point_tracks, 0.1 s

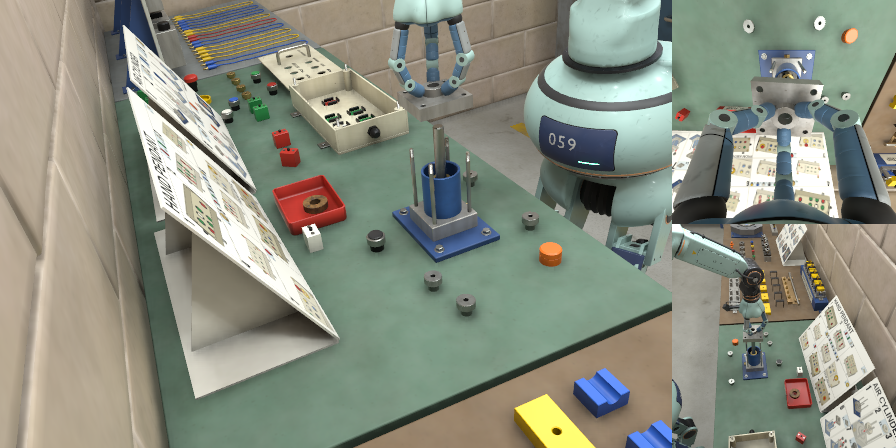R 133 -194 815, 15 82 55, -16 57 -81, 26, tips 0 -20 146, 19 11 146, -18 10 146. Base. Camera 546, -15 -82 -55
0: (426.0, -8.3, 0.749)
1: (432.0, 75.8, 0.834)
2: (431.2, 88.4, 0.797)
3: (0.000, -0.020, 0.146)
4: (0.019, 0.011, 0.146)
5: (-0.018, 0.010, 0.146)
base: (0.000, 0.000, 0.000)

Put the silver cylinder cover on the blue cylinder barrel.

0: (428.7, 4.0, 0.753)
1: (434.5, 88.6, 0.831)
2: (434.1, 97.5, 0.806)
3: (0.000, -0.005, 0.139)
4: (0.000, 0.000, 0.136)
5: (0.001, 0.000, 0.135)
